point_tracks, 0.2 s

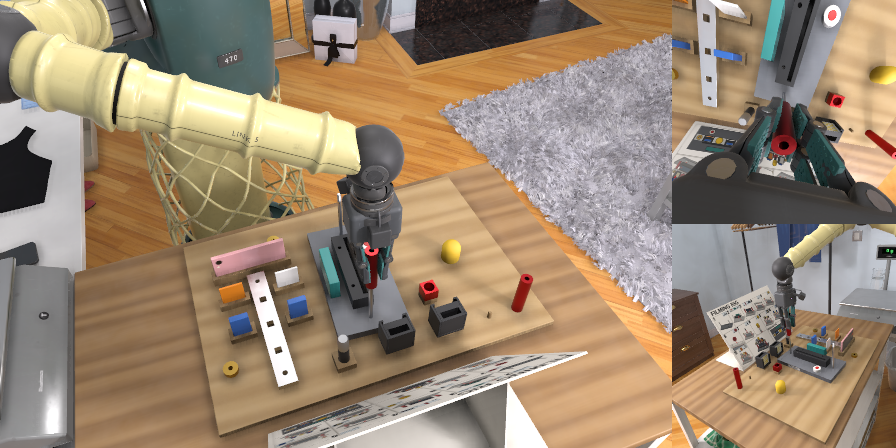R 59 67 906, 4 69 72, 97 -20 14, 17. Base. Camera 894, -4 -69 -73
0: (370.8, 212.5, 0.819)
1: (359.9, 265.2, 0.903)
2: (380.9, 260.5, 0.908)
base: (0.000, 0.000, 0.000)

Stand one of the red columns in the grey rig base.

0: (370.7, 219.9, 0.830)
1: (364.6, 270.2, 0.916)
2: (376.0, 267.6, 0.918)
